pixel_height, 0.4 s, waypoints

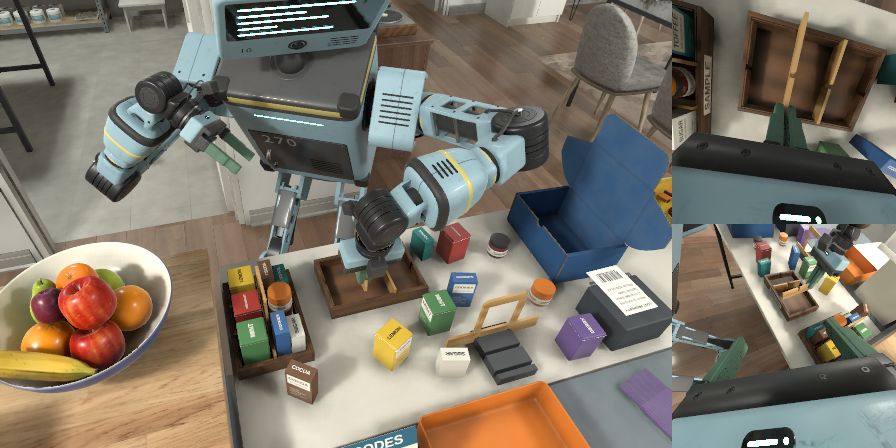R -190 553 792, 76 58 -29, -6 -38 -92, 110. L 66 702 603, -7 97 22, 96 1 28, 4. Base. Camera 786, 1 68 73, 100 -1 0

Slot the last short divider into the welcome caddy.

L363279074500500500496 B500500500
